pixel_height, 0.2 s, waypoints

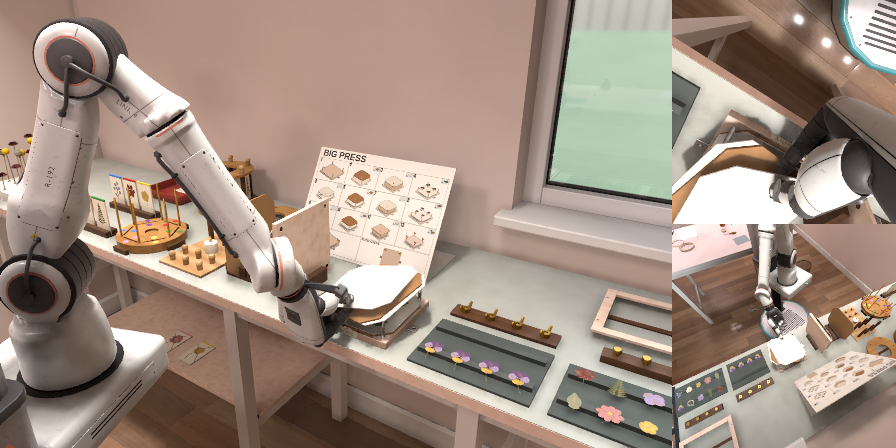R 9 599 958, 55 24 80, -24 96 -13, 0, tips 19 54 177, 24 72 176, 9 64 89, -14 60 80, -31 59 73. Base. Camera 664, -1 39 92, 100 2 0

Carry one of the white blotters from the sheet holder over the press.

R346304068502500499500t504516495i501495498m500500500r500500500l501500500 B500500500
